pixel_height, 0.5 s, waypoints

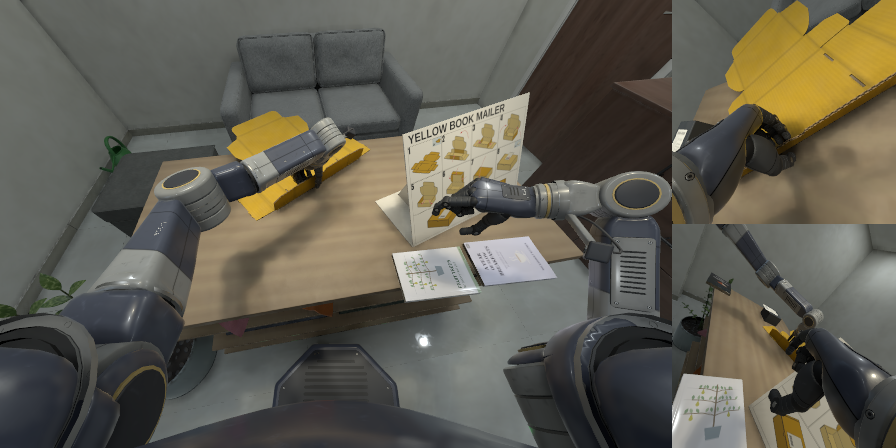R 237 381 274, -45 88 15, -84 -47 28, 42, tips 15 8 117, 15 86 118, 6 44 75, -10 40 66, -22 39 60. L -75 524 541, 5 100 -6, 68 -8 -73, 21, tips 15 -29 124, 21 -65 125, 4 -65 125, -12 -64 122, -28 -66 109. Base. Head 0 54. Camera 551, 0 82 58, 100 0 0

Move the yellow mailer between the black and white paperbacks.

R448221170500500500501t500500500m500500500r500500500l500500500 L313182025497500497481t500490498i500508499m500506500r500506500l501506500 B500500500
